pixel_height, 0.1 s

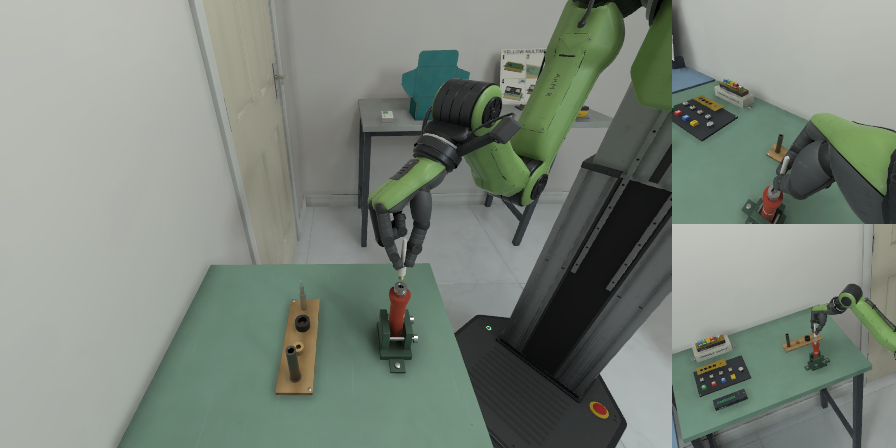R 86 286 320, 7 92 -38, -98 0 -19, 0, tips 15 39 124, 16 54 126, 7 45 63, -10 43 56. Base. Camera 473, -1 57 82, 100 2 0

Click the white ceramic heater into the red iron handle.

R402261183501499501500t502512496i502487495m500500500r500500500 B500500500
